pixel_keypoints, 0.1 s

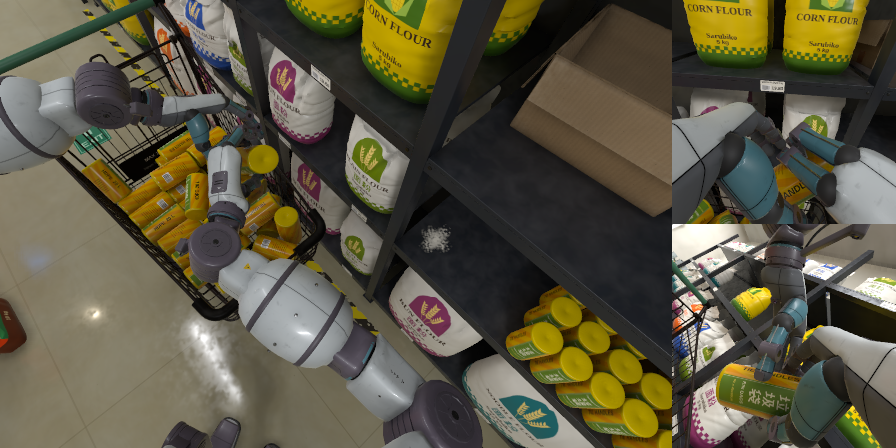R -180 -137 746, 28 -36 89, -19 -93 -31, 52, tips 22 21 153, 30 94 154, 6 94 154. L -208 -162 750, 49 63 60, -54 76 -36, 91, tips 21 -2 153, 30 -113 155, 6 -113 154. Base. Camera 1675, 2 -46 -89

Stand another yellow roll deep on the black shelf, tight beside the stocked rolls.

R400439508436442502430402513t501520496i500488498m500493498 L347292472371395474406339480t500500500i500499500m500500500 B500500500
